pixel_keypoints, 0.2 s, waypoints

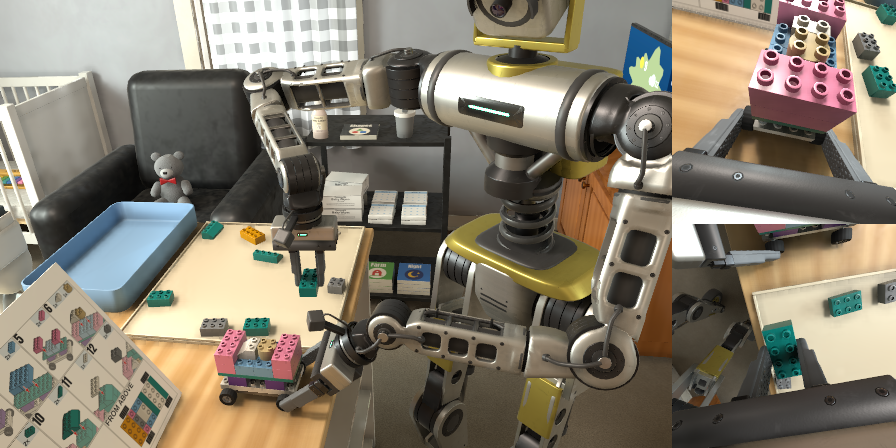R -48 100 1018, 6 88 47, -99 0 12, 30. L -67 265 927, -71 55 44, 18 -47 87, 89. Base. Camera 686, -6 -88 -47

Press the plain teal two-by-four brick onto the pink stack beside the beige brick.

R459503450470593453460592450 L511687500466708492452765510 B500500500
